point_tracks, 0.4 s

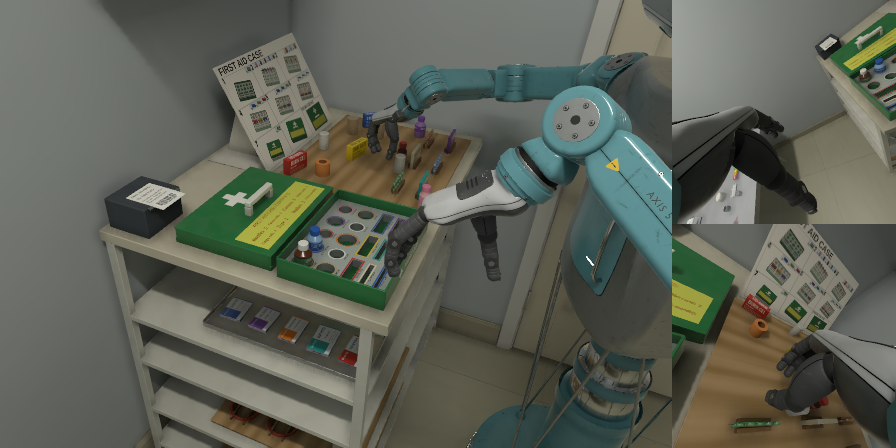R 116 -182 1326, -5 84 55, -62 -45 64, 33, tips 15 23 125, 21 71 126, 4 71 125. L 130 51 636, -4 83 55, 99 10 -8, 96, tips 15 12 123, 21 -106 124, 4 -106 125. Base. Camera 680, 4 -83 -55
0: (386.0, 104.2, 1.260)
1: (388.6, 154.1, 1.309)
2: (374.1, 146.4, 1.343)
3: (0.015, 0.023, 0.125)
4: (0.021, 0.071, 0.126)
5: (0.004, 0.071, 0.125)
10: (460.7, 177.7, 0.570)
11: (492.4, 271.0, 0.632)
12: (395.0, 260.5, 0.640)
13: (0.015, 0.012, 0.123)
14: (0.021, -0.106, 0.124)
15: (0.004, -0.106, 0.125)
base: (0.000, 0.000, 0.000)

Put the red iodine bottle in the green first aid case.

0: (401.3, 91.2, 1.338)
1: (402.5, 139.1, 1.385)
2: (390.5, 131.6, 1.423)
3: (0.015, 0.022, 0.125)
10: (460.5, 177.5, 0.570)
11: (492.3, 270.8, 0.632)
12: (394.8, 260.4, 0.640)
